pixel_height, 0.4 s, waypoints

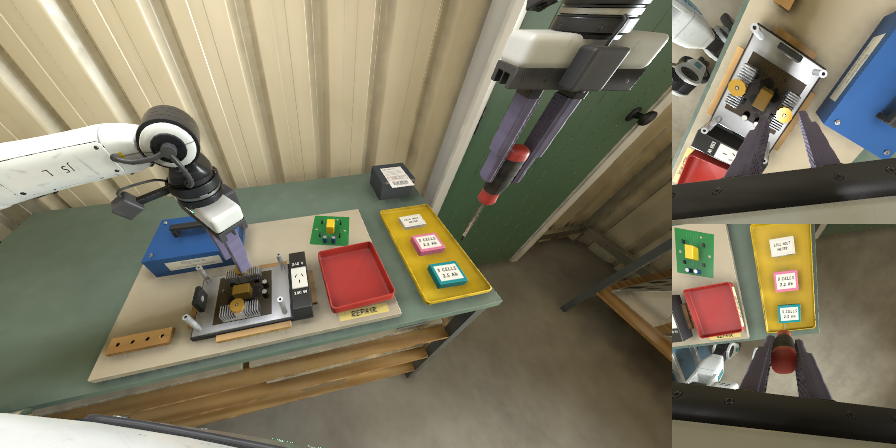R 257 189 302, 0 100 0, 100 0 -6, 29. L -208 381 277, 0 100 0, -79 0 62, 43. Base. Head 8 45. Camera 498, 0 71 71, 100 0 0

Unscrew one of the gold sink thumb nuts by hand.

R501171309500500500471 L239267083500500499500
